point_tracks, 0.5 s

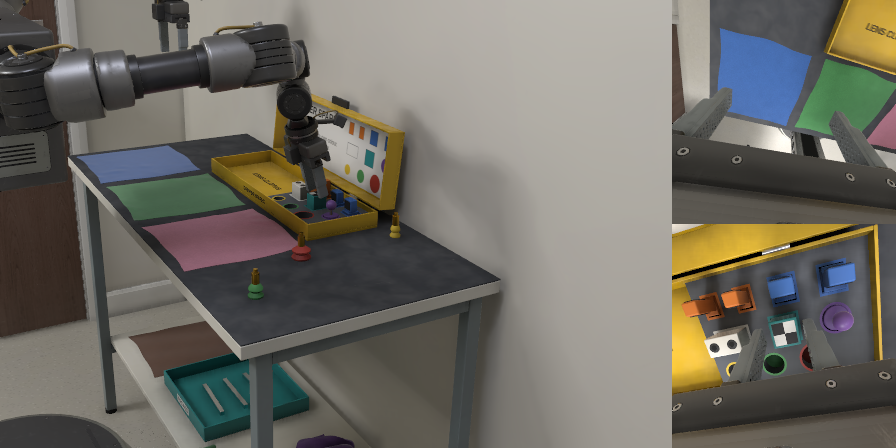R -42 -77 1760, 21 86 47, 50 32 -81, 42. L -401 -429 2021, -2 93 36, 53 32 -78, 110. Base. Camera 1436, 2 -93 -36
0: (302.9, 136.5, 1.704)
1: (308.6, 183.0, 1.785)
2: (322.5, 191.3, 1.735)
10: (170.2, -0.6, 1.978)
11: (183.1, 53.5, 1.970)
12: (163.1, 45.6, 2.072)
base: (0.000, 0.000, 0.000)

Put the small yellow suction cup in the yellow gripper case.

0: (317.7, 130.3, 1.651)
1: (326.1, 176.2, 1.736)
2: (341.2, 183.4, 1.694)
10: (170.1, -0.7, 1.978)
11: (183.0, 53.5, 1.970)
12: (163.1, 45.6, 2.072)
